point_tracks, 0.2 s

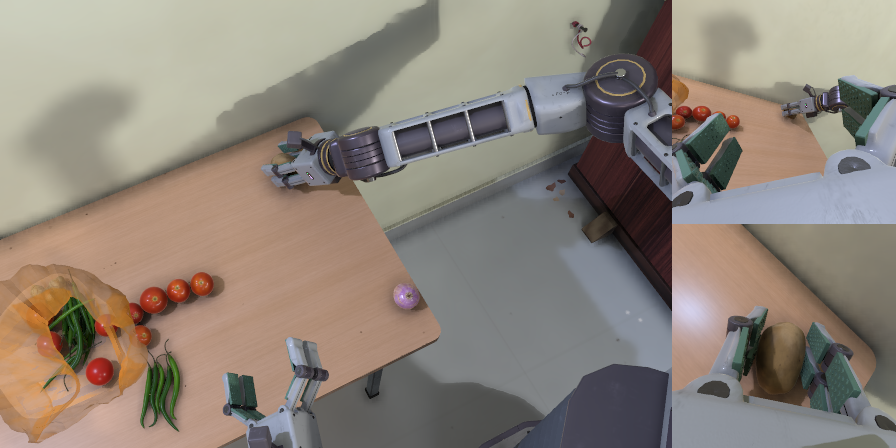R -98 -113 1392, -62 1 78, 50 -76 41, 47. L -93 187 1022, -22 -84 50, 75 -48 -47, 111. Camera 1206, 0 -47 -88
0: (321.9, 157.6, 1.298)
1: (273.3, 175.9, 1.378)
2: (292.3, 149.9, 1.406)
10: (283.9, 443.8, 0.962)
11: (301.7, 339.0, 0.991)
12: (235.0, 376.1, 1.052)

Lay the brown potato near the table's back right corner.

0: (321.7, 158.4, 1.301)
1: (267.9, 184.0, 1.373)
2: (297.3, 143.7, 1.416)
10: (283.6, 443.7, 0.963)
11: (301.5, 338.9, 0.992)
12: (234.8, 375.9, 1.053)
